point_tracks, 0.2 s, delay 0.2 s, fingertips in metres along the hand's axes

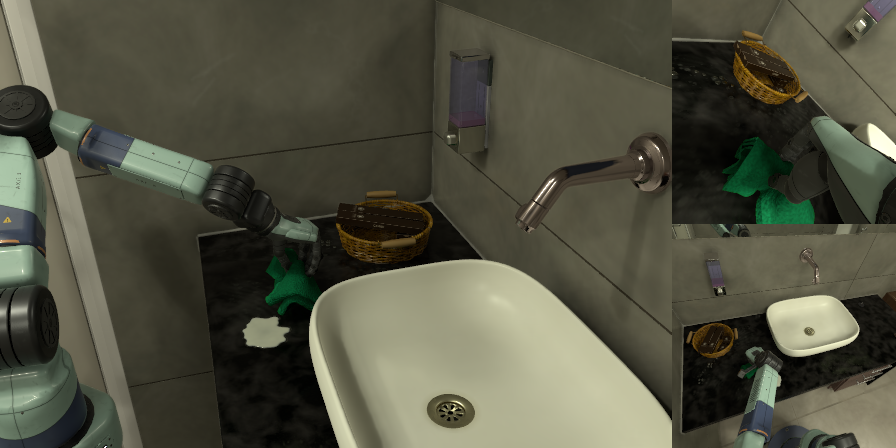R -68 83 1260, 12 86 49, 87 -32 36, 11, tips 16 24 125, 21 50 125, 7 50 126, -13 48 122, -27 49 109. Camera 729, -5 -89 -46
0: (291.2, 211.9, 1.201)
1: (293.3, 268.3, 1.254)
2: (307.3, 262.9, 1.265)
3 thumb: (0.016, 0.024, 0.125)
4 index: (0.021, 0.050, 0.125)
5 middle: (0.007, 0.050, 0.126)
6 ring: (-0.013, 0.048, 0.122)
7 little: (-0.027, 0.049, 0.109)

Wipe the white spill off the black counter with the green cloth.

0: (250.6, 233.6, 1.216)
1: (256.3, 287.8, 1.270)
2: (265.3, 283.9, 1.279)
3 thumb: (0.019, 0.064, 0.109)
4 index: (0.019, 0.028, 0.115)
5 middle: (0.005, 0.037, 0.119)
6 ring: (-0.013, 0.047, 0.121)
